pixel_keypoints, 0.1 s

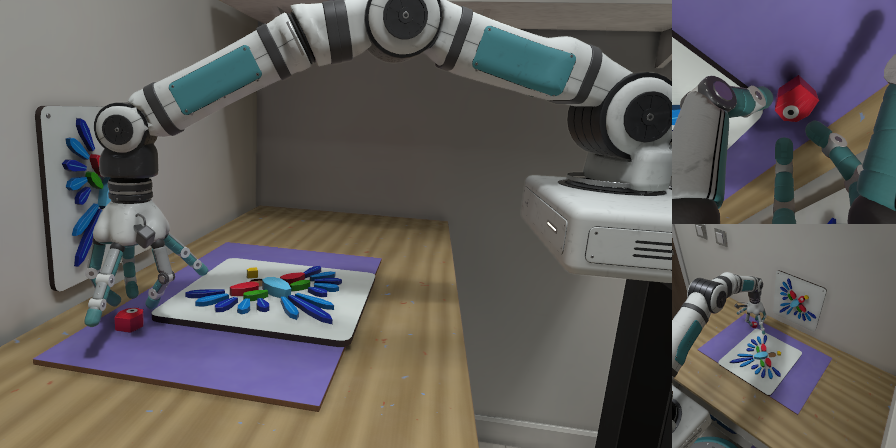R -305 109 767, -5 97 23, -92 -13 37, 42, tips 0 -29 147, 112 -37 129, 17 24 147, -17 24 147, -113 -36 129. Base. Camera 350, 5 -97 -23

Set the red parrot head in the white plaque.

R291497491311619486279606495t500500500i500500500m500500500r500500500l500500500 B500500500
